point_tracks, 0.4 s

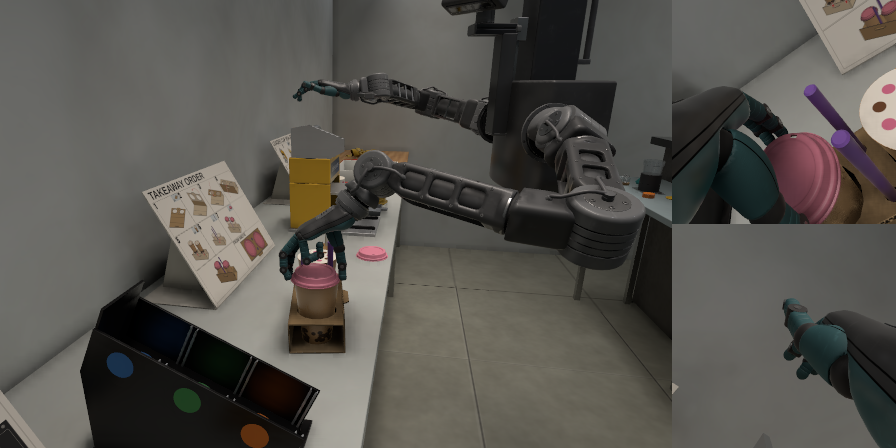R -83 -361 1402, -71 66 23, -70 -69 -18, 0, tips 54 105 72, 21 103 125, 0 88 123, -14 103 122. L -39 93 858, -5 97 22, 100 4 5, 88, tips 15 5 124, 24 -97 125, 6 -98 125, -10 -42 57. Camera 1246, 0 -95 -30
0: (335.8, 79.0, 1.374)
1: (310.7, 109.7, 1.403)
2: (306.1, 105.0, 1.400)
3: (0.054, 0.105, 0.072)
4: (0.021, 0.103, 0.125)
5: (0.000, 0.088, 0.123)
6: (-0.014, 0.103, 0.122)
10: (317.2, 210.2, 0.832)
11: (342.5, 272.8, 0.861)
12: (286.1, 270.6, 0.856)
13: (0.015, 0.005, 0.124)
14: (0.024, -0.097, 0.125)
15: (0.006, -0.098, 0.125)
16: (-0.010, -0.042, 0.057)

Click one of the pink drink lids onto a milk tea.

0: (335.8, 79.0, 1.374)
1: (310.7, 109.7, 1.404)
2: (306.1, 105.0, 1.400)
3: (0.055, 0.105, 0.073)
5: (0.000, 0.089, 0.122)
6: (-0.013, 0.103, 0.122)
10: (317.3, 210.3, 0.832)
11: (343.7, 273.0, 0.861)
12: (284.9, 270.7, 0.856)
13: (0.015, 0.008, 0.124)
14: (0.024, -0.100, 0.126)
15: (0.006, -0.101, 0.126)
16: (-0.010, -0.041, 0.058)
